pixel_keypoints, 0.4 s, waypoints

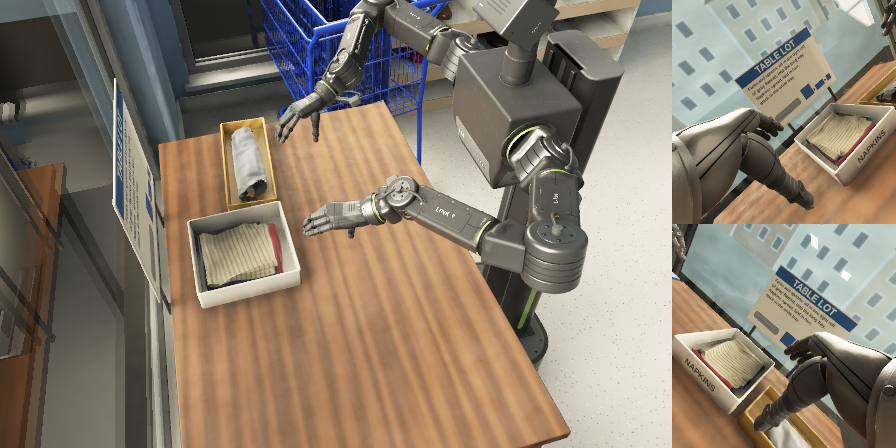R -92 -215 1385, -25 84 48, -82 8 -57, 81, tips 13 -10 103, 18 89 104, 3 90 106, -11 90 102, -23 86 87. L -14 11 1175, -36 53 77, 93 25 26, 81, tips 12 10 103, 17 -89 104, 4 -89 105, -11 -90 103, -24 -88 86. Base. Camera 1906, -3 -67 -74

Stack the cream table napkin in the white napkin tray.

R485286505492353505461354510t500501500i500500501m500500499r500500500l500502500 L535455482536512483492496486t500500500i500500500m500500500r500500500l501501500 B500500500
